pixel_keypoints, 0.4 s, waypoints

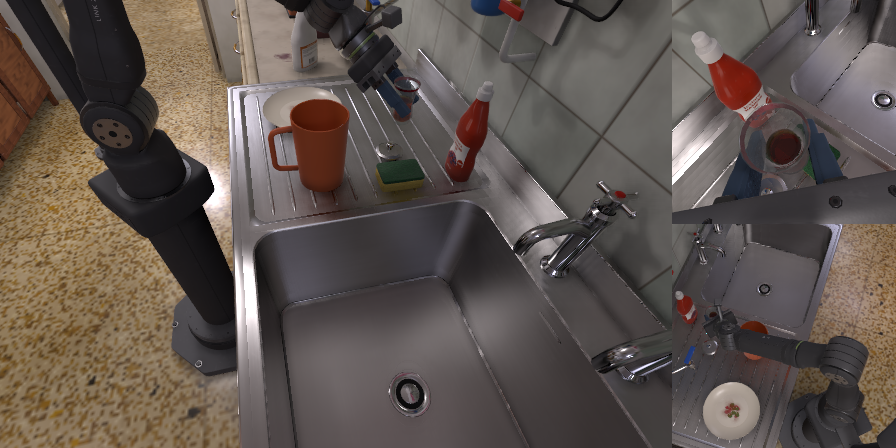R 137 -231 649, 68 68 27, -46 68 -57, 39. Camera 802, 1 -64 -77

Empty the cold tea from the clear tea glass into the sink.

R566295447608369433605378467
